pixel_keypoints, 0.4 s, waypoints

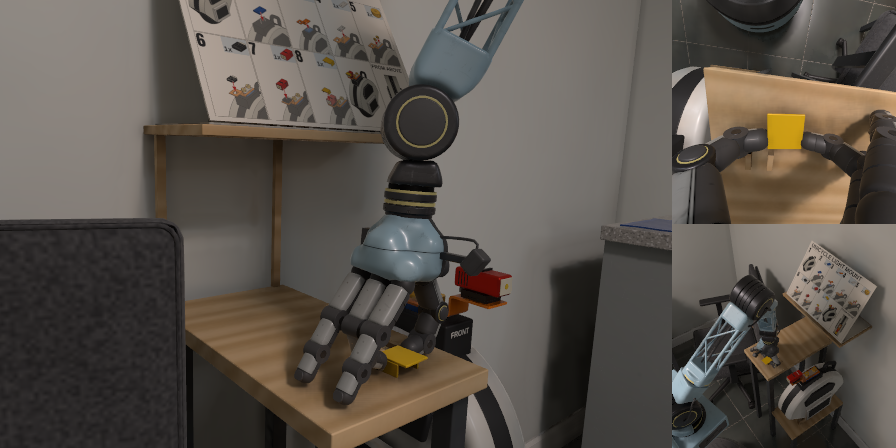R 69 163 610, -8 99 11, -72 2 -70, 35, tips 0 -29 158, 30 112 167, 0 29 159, -30 112 168. Base. Camera 1059, 3 -99 -15

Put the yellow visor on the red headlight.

R566540497568684489545693505t500508497i500491505m500487495r500488506 B500500500
